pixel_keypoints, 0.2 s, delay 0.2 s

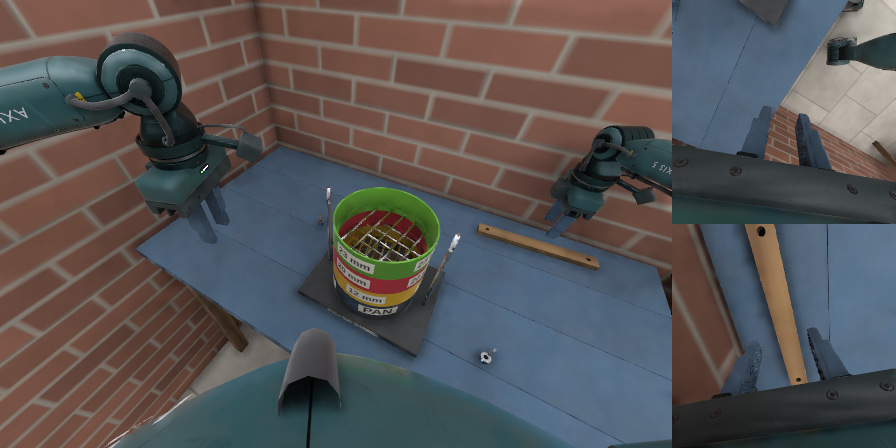R 511 2 622, 0 70 72, -44 64 -62, 52. L -185 3 402, -1 70 72, -20 70 -68, 28. Base. Head -4 46. Camera 532, 0 -70 -72

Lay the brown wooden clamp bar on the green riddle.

R729469576699509564700538568 L346399501 E500500
